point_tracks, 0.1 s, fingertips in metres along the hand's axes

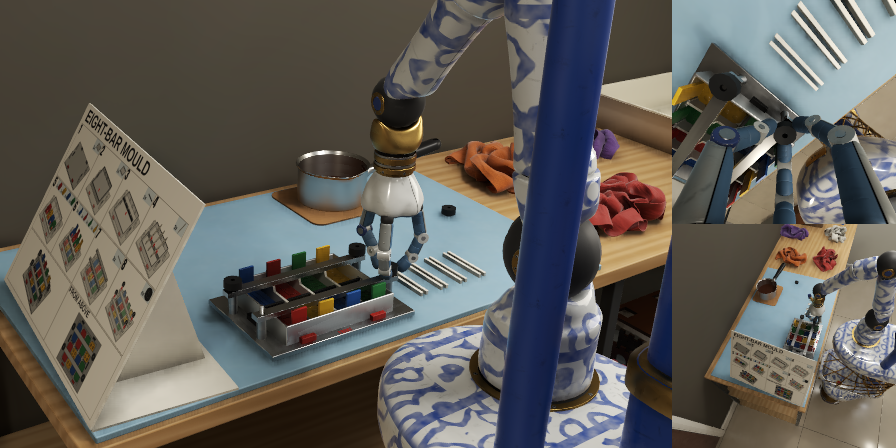R 77 59 1388, -3 91 42, 73 30 -61, 23, tips 0 -18 147, 18 9 147, -17 10 146. Base. Camera 701, 4 -91 -41
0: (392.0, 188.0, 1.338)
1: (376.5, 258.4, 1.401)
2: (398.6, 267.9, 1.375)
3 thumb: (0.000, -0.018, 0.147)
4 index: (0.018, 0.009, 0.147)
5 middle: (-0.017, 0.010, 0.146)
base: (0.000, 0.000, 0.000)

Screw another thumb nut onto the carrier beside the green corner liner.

0: (391.8, 187.0, 1.336)
1: (375.3, 257.4, 1.399)
2: (399.3, 267.2, 1.373)
3 thumb: (0.000, -0.020, 0.146)
4 index: (0.020, 0.010, 0.146)
5 middle: (-0.018, 0.011, 0.145)
